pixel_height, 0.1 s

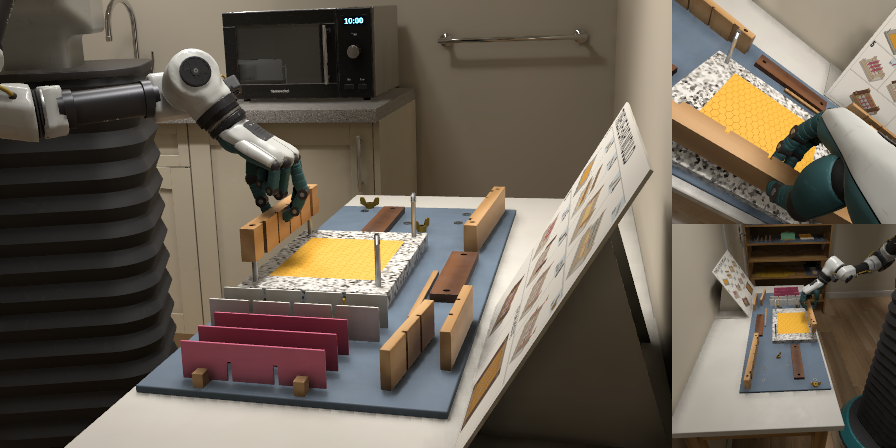R -95 284 1231, 3 100 6, 96 -2 -27, 14, tips 15 32 124, 23 61 126, 7 61 125, -10 43 55, -22 41 51. Base. Camera 387, -1 24 97, 100 4 0

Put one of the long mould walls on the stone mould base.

R278224081501500500486t503526489i498485495m499487494r500500500l500500500 B500500500
